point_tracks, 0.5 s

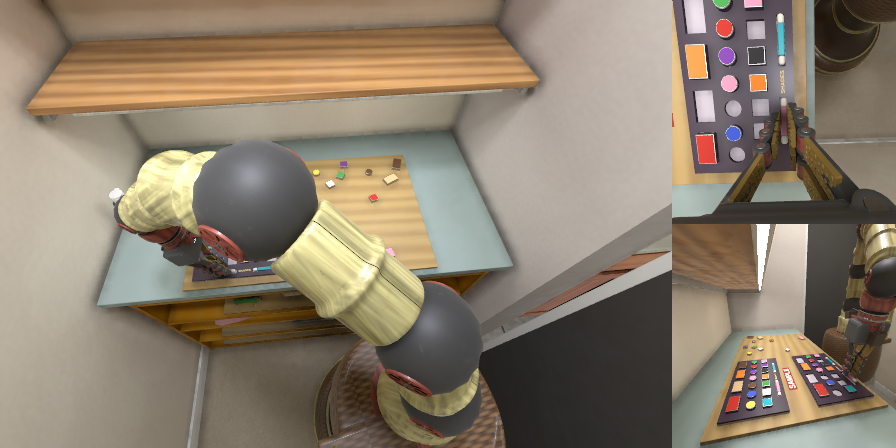R -308 118 791, 22 51 83, 11 83 -54, 9. Camera 780, 1 -55 -84
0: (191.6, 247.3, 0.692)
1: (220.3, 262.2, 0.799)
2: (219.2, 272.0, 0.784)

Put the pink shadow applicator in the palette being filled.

0: (193.4, 248.3, 0.695)
1: (221.6, 263.4, 0.802)
2: (220.6, 272.3, 0.788)
